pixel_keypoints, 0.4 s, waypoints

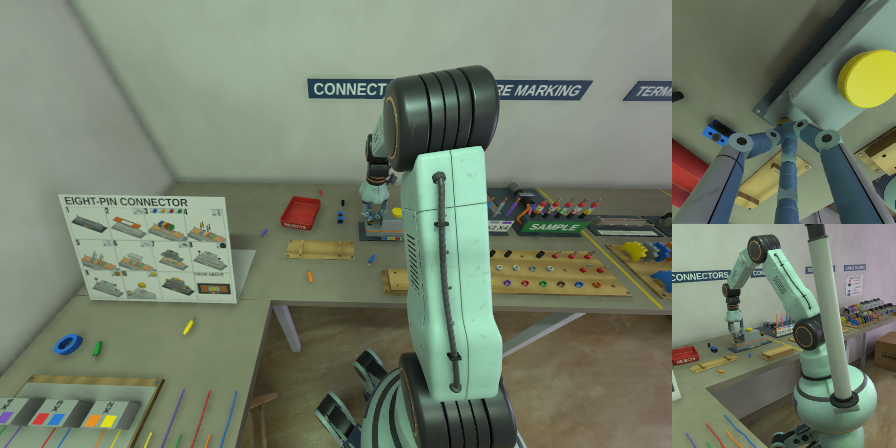R 120 -26 778, 0 70 72, 18 70 -69, 0, tips 0 -4 145, 9 -1 145, 1 7 145. Base. Head -45 45. Camera 609, 0 -71 -71

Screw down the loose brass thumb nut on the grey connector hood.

R535437488527475498535487478t500520487i472490481m521482480 B500500500
